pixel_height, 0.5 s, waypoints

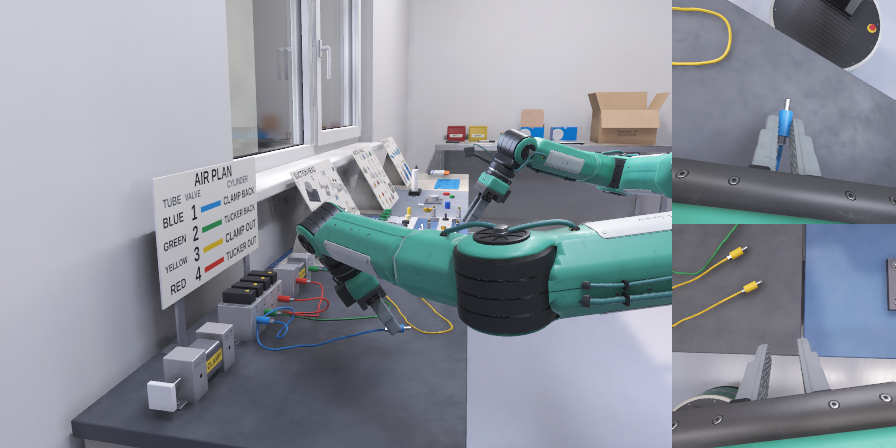R 326 268 1278, -51 86 3, 6 0 100, 28. L 94 365 864, 55 83 7, 13 -1 -99, 12. Camera 430, 0 21 98, 100 1 0

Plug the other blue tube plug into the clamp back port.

R468219161 L356327075500418500488
